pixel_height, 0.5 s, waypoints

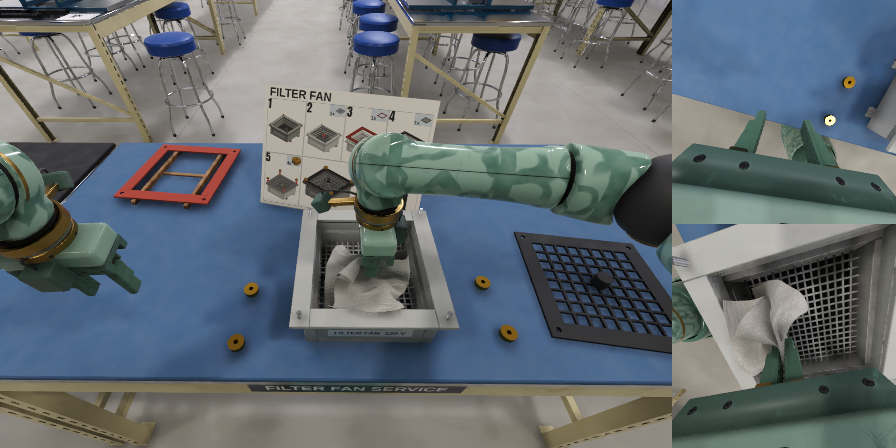R 61 429 306, 1 100 -5, 1 5 100, 4. L -327 372 234, -1 99 13, 100 0 7, 49. Base. Head 0 46. Camera 551, 0 72 69, 100 0 0

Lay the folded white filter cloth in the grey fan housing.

R366264077490500501496 L110284179 B500500500
